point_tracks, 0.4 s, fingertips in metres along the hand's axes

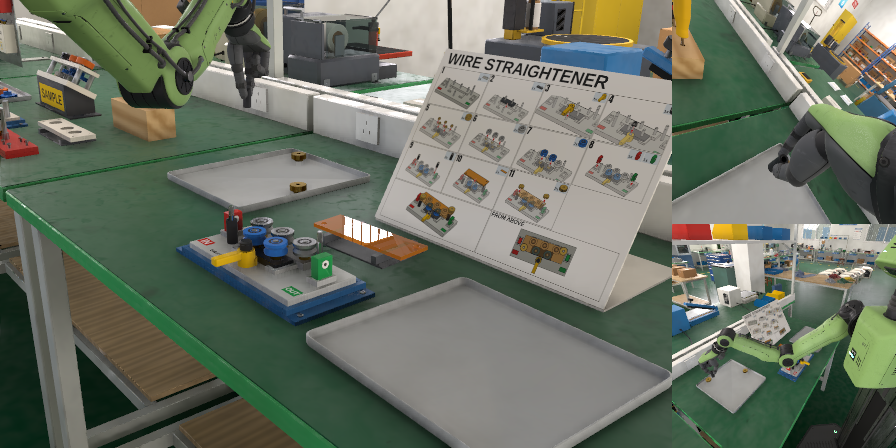R -173 -259 1432, 0 94 35, 32 -33 89, 4, tips 15 33 124, 16 58 125, 6 45 63, -10 43 56. Base. Camera 423, 1 -94 -35
0: (243.3, 25.1, 1.390)
1: (243.1, 90.1, 1.421)
2: (248.3, 88.0, 1.442)
3 thumb: (0.015, 0.033, 0.124)
4 index: (0.016, 0.058, 0.125)
5 middle: (0.006, 0.045, 0.063)
6 ring: (-0.010, 0.043, 0.056)
base: (0.000, 0.000, 0.000)

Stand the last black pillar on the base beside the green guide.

0: (243.7, 24.8, 1.387)
1: (243.9, 89.7, 1.421)
2: (248.3, 87.9, 1.439)
3 thumb: (0.017, 0.044, 0.121)
4 index: (0.018, 0.048, 0.122)
base: (-0.029, 0.001, -0.108)
